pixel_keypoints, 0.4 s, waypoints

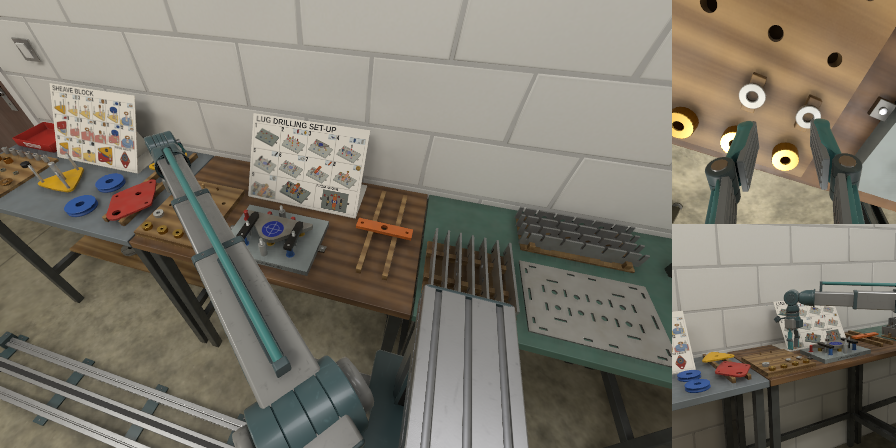R -469 -51 1014, 1 70 71, 99 -11 10, 40. Base. Camera 786, 0 -70 -72

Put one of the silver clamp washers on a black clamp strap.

R337441532341486528360481531 B499500500
